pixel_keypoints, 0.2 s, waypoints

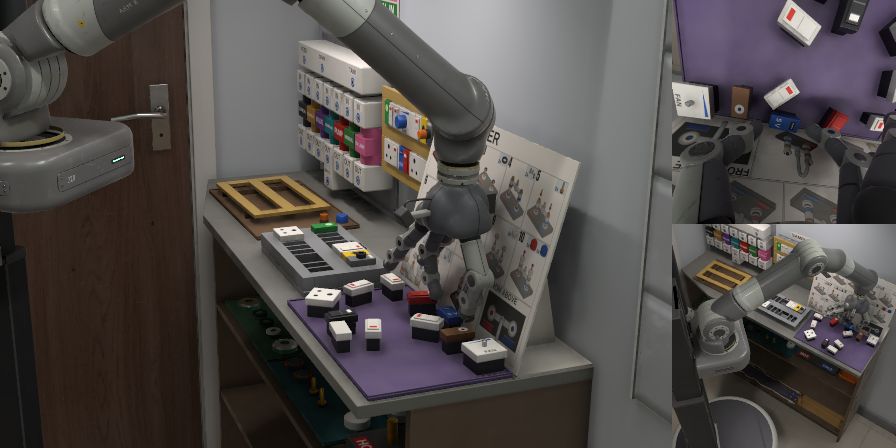R 169 105 1563, -2 94 33, -47 -30 83, 57, tips 0 -41 176, 30 125 157, 0 39 178, -30 123 159. Base. Camera 633, 0 -95 -30

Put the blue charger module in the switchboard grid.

R617497504625624506600600501t500505500i500499501m500495500r500502498 B500500500
